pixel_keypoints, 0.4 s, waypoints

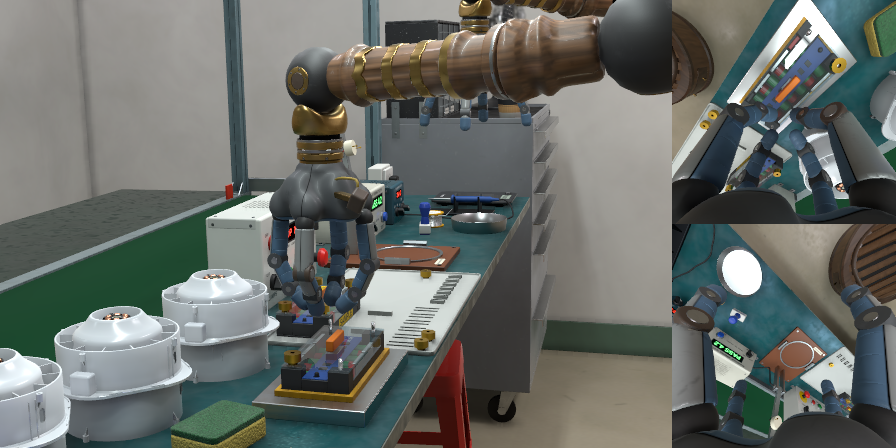R 299 -227 1976, 3 98 19, -32 18 -93, 195, tips 0 -110 179, 109 0 179, 0 109 179, -109 0 179. L -16 97 1203, 2 98 18, -35 17 -92, 31, tips 0 25 179, 26 0 179, 0 -26 179, -26 0 179. Base. Camera 426, -3 -98 -18

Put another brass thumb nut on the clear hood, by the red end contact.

R637258500645336500627348500t500500500m500500500r500500500 L510457577516589575510574578t500500500i500500499m500500500r500500500 B500500500
